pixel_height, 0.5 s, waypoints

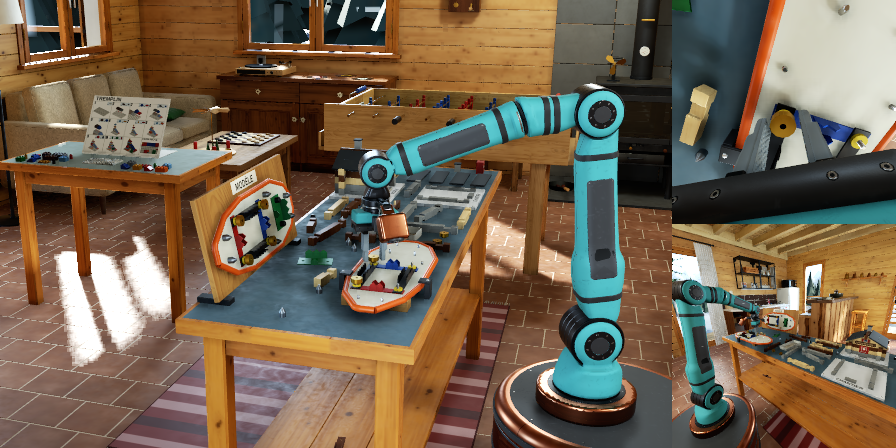R 98 670 1978, -1 100 0, 97 1 26, 34. Base. Camera 735, 0 28 96, 100 0 0

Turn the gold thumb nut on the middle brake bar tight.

R373255065500474499466 B500500500
